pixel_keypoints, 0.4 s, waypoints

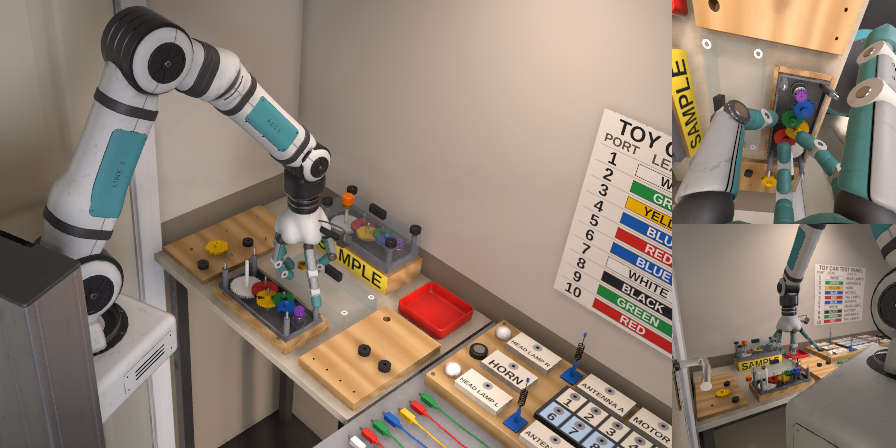R -70 88 1602, -7 82 57, -100 -6 -2, 32, tips 0 -25 144, 111 -36 131, 14 18 144, -14 19 144, -108 -35 134. Base. Camera 1928, 7 -82 -58

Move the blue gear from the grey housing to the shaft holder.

R462499497476573500443575495t500495503i503499497m504505502r496505502l495498495
